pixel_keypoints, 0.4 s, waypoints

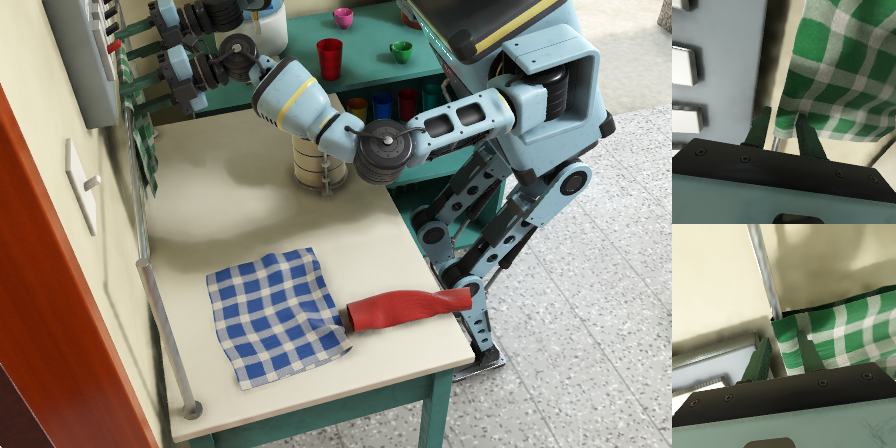R -422 -359 1343, -93 37 -4, 23 67 71, 36. L -365 -222 1198, -93 37 -4, 23 66 72, 35. Base. Camera 1145, -3 -72 -69

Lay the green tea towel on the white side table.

R343202499281217500294253500 L355280501 B500501500
